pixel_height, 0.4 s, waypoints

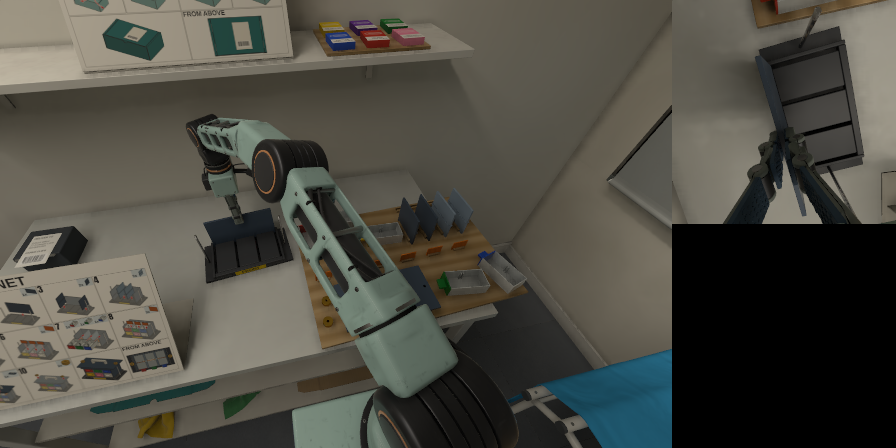R -297 626 609, 1 100 0, 32 -1 -95, 5. Base. Head -12 47. Camera 739, 0 73 68, 100 0 0

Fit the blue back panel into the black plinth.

R237216111500500500514 B500500500
